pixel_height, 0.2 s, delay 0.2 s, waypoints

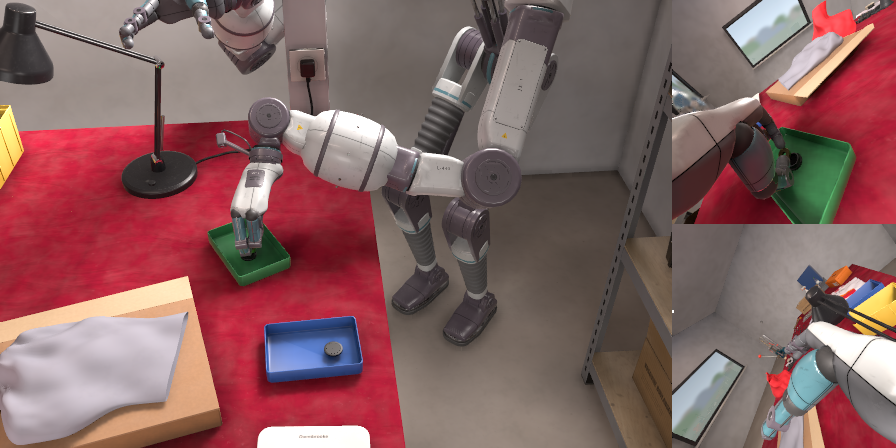R -314 567 1245, -1 10 -99, -100 1 1, 119, tips 21 -14 152, 30 130 154, 6 130 154. L -190 957 1102, -2 97 -24, 11 24 96, 6, tips 24 -38 134, 27 -73 136, 9 -56 79. Camera 984, -2 63 78, 100 3 0

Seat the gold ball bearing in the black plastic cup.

R167031417500500499500t500500500i500500500m500500500 L248252020495500501494t501496498i501504498m500500500
